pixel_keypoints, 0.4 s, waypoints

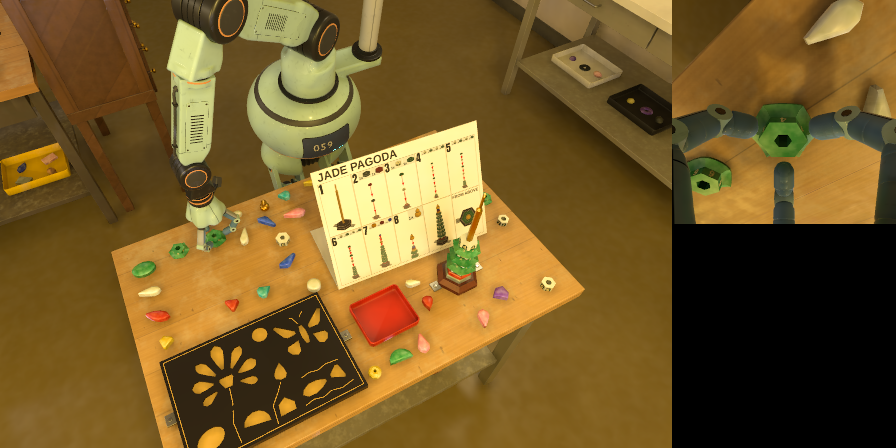R -316 32 1261, 1 61 79, 76 51 -41, 45, tips 0 -31 133, 26 15 133, -27 16 133. Base. Camera 1029, -2 -61 -79

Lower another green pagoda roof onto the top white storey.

R369476504373510503387528505t500501500i500500500m501500500
